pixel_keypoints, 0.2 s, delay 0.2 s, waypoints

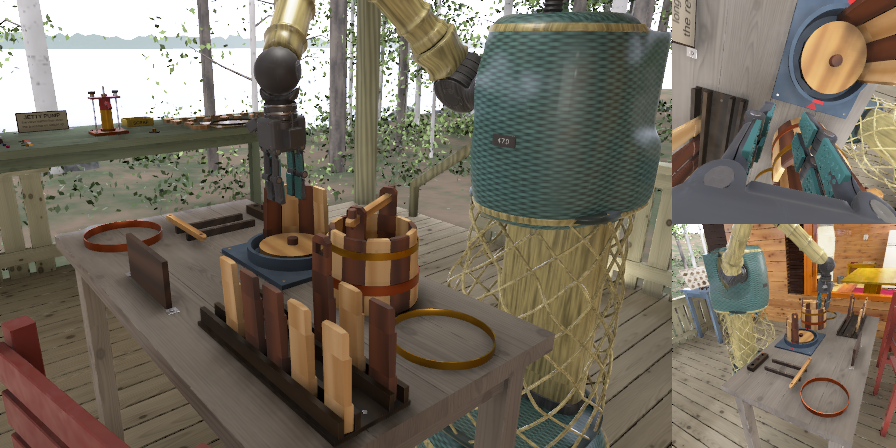R -100 -67 1078, 3 94 35, 78 -24 58, 34. Base. Camera 1271, 1 -95 -32

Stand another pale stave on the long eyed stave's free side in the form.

R421376407414478409439468412 B500500500
